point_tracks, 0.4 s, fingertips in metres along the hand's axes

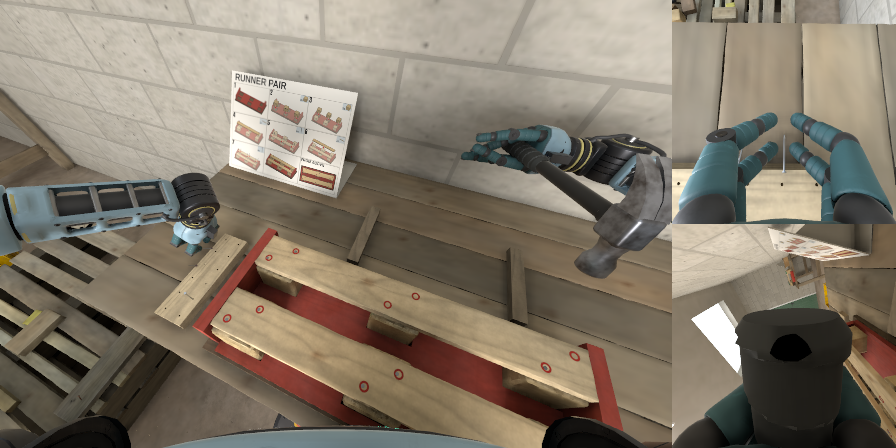R 278 -154 459, -97 -19 12, -10 84 54, 0, tips 19 24 127, 19 33 141, -19 7 139, -19 -11 139. L -357 40 621, -45 40 79, 39 -71 59, 13, tips 19 14 131, 19 -14 131, -19 -14 131, -19 14 131. Base. Head 0 50. Camera 516, 0 -63 -77
0: (550.8, 151.3, 0.445)
1: (484.5, 136.1, 0.454)
2: (480.0, 146.9, 0.465)
3 thumb: (0.019, 0.024, 0.127)
4 index: (0.019, 0.033, 0.141)
5 middle: (-0.019, 0.007, 0.139)
6 ring: (-0.019, -0.011, 0.139)
10: (195.1, 218.9, 0.525)
11: (199.9, 233.8, 0.630)
12: (190.5, 243.3, 0.611)
13 thumb: (0.019, 0.014, 0.131)
14 index: (0.019, -0.014, 0.131)
15 middle: (-0.019, -0.014, 0.131)
16 ring: (-0.019, 0.014, 0.131)
base: (0.000, 0.000, 0.000)
head: (0.002, 0.880)

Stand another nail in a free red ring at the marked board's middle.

0: (551.5, 150.1, 0.443)
1: (484.3, 135.7, 0.453)
2: (480.1, 146.6, 0.463)
3 thumb: (0.019, 0.056, 0.091)
4 index: (0.019, -0.025, 0.123)
5 middle: (-0.021, 0.001, 0.137)
6 ring: (-0.019, -0.010, 0.139)
10: (197.5, 221.3, 0.529)
11: (201.9, 235.7, 0.634)
12: (192.7, 245.3, 0.615)
14 index: (0.019, -0.015, 0.131)
head: (0.000, 0.881)
